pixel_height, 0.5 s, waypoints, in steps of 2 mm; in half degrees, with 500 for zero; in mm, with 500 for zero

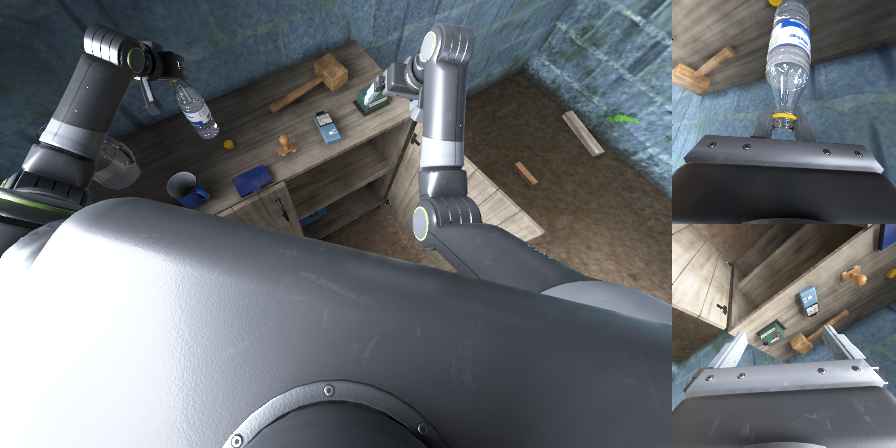R 136 497 508, -24 90 37, -97 -23 -7, 110. L -396 490 585, -3 77 64, -100 -1 -4, 27. Camera 1600, 0 93 36, 100 0 0

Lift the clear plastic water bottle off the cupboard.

R399114530547477510500 L250046574500542499494
